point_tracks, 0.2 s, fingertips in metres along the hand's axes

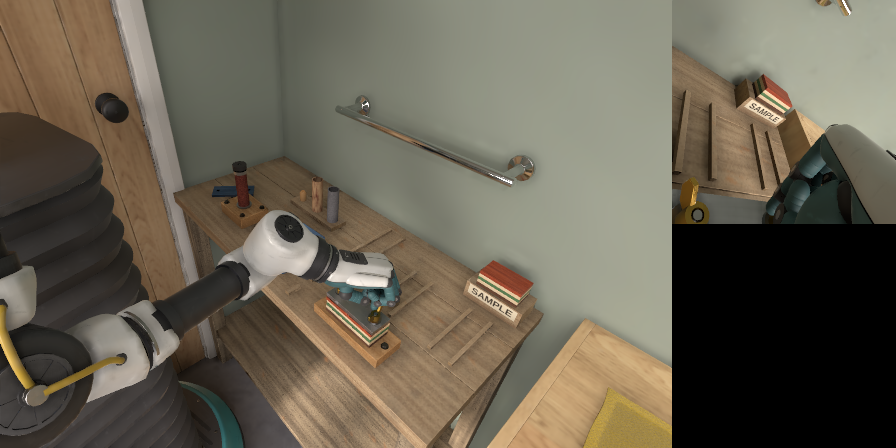R 75 137 644, 33 81 48, 92 -38 2, 0, tips 21 42 81, 19 38 120, 6 43 74, -10 40 66, -22 38 59. Base. Camera 572, 4 -81 -59
0: (358.0, 248.6, 0.586)
1: (373.8, 306.4, 0.644)
2: (384.7, 301.8, 0.644)
3 thumb: (0.021, 0.042, 0.081)
4 index: (0.019, 0.038, 0.120)
5 middle: (0.006, 0.043, 0.074)
6 ring: (-0.010, 0.040, 0.066)
7 little: (-0.022, 0.038, 0.059)
base: (0.000, 0.000, 0.000)

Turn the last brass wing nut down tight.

0: (363.3, 251.3, 0.581)
1: (379.1, 309.7, 0.638)
2: (390.1, 305.0, 0.638)
3 thumb: (0.021, 0.044, 0.080)
4 index: (0.015, 0.057, 0.126)
6 ring: (-0.010, 0.040, 0.067)
7 little: (-0.022, 0.039, 0.059)
